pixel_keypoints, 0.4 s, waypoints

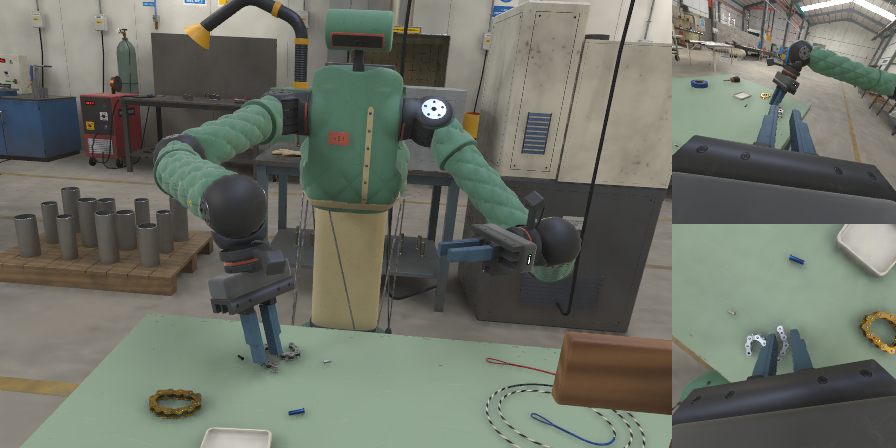R -98 178 667, 19 98 10, -66 21 -72, 19. L 181 44 746, -94 6 -34, -34 -31 89, 18. Camera 409, 5 -95 -31

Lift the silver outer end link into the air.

R428567463439675501418692501 L672532500
